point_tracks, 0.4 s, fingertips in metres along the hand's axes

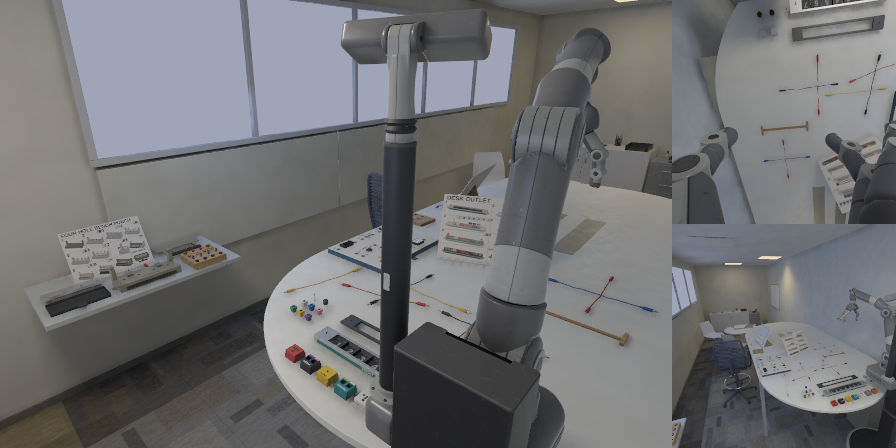R 571 -128 1016, 4 93 36, -57 -27 77, 119, tips 0 -75 176, 30 125 157, 0 68 178, -30 125 157. Base. Camera 798, -2 -94 -35
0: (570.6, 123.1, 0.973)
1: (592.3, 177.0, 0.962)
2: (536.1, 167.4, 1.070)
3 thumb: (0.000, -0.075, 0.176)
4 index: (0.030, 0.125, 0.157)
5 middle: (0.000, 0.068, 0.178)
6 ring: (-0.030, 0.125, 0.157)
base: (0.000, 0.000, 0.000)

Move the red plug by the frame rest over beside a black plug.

0: (572.9, 148.3, 1.014)
1: (583.8, 200.0, 1.014)
2: (550.9, 187.2, 1.112)
3 thumb: (0.000, -0.063, 0.175)
5 middle: (0.000, 0.048, 0.178)
